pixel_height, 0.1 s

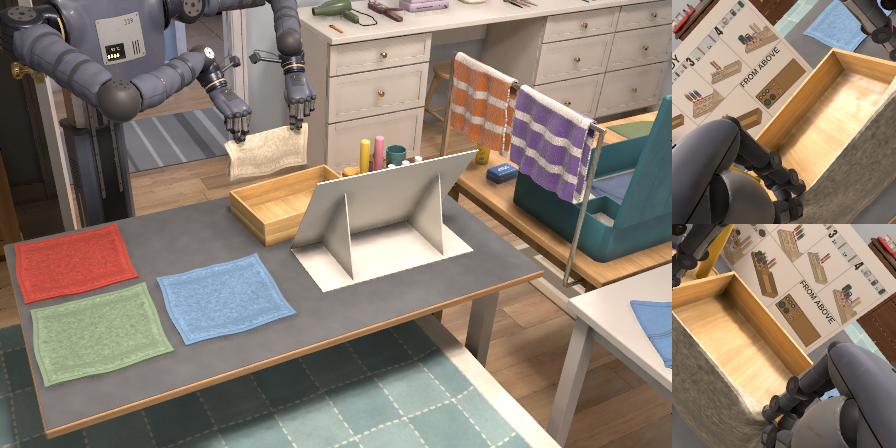R -228 813 1707, 4 100 -4, 79 -6 -61, 0, tips 17 31 124, 24 48 125, 6 46 125, -10 43 55, -22 42 51. L -88 814 1802, 3 100 -5, -28 6 96, 0, tips 14 -36 125, 24 -49 125, 7 -51 127, -10 -43 56, -22 -42 51. Base. Camera 1004, 2 53 85, 100 -3 0

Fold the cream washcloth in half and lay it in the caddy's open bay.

R237136190500500500499t502531487i494485493m498487492r500500500l500500500 L293122189500500500501t505465483i494517492m497518489r500500500l501501501 B500500500
